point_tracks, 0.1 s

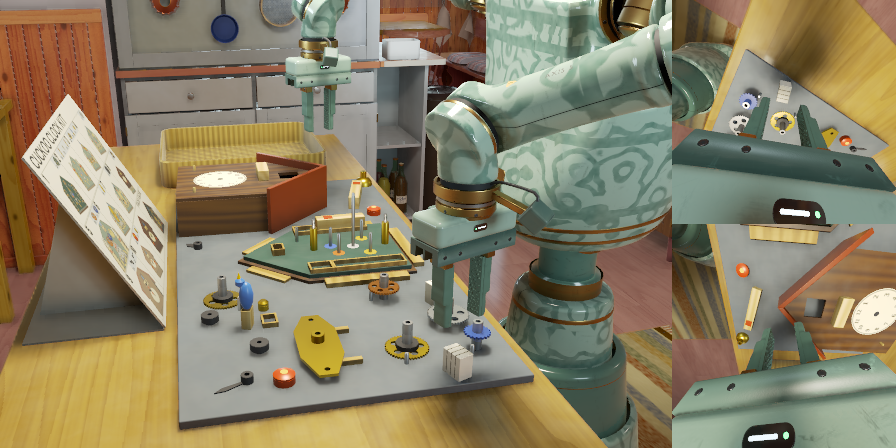R -32 -185 1303, 0 93 36, -88 17 -45, 30. L 139 96 795, 1 93 36, -85 20 -49, 39. Base. Camera 475, -1 -93 -36
0: (317.4, 56.5, 1.260)
1: (329.6, 121.2, 1.314)
2: (305.7, 124.1, 1.292)
10: (464.5, 207.8, 0.752)
11: (438.6, 315.0, 0.781)
12: (478.3, 301.4, 0.810)
base: (0.000, 0.000, 0.000)

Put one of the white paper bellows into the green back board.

0: (315.7, 54.1, 1.275)
1: (328.6, 118.5, 1.326)
2: (303.4, 120.6, 1.310)
10: (465.7, 219.1, 0.757)
11: (438.2, 324.7, 0.786)
12: (478.2, 311.6, 0.815)
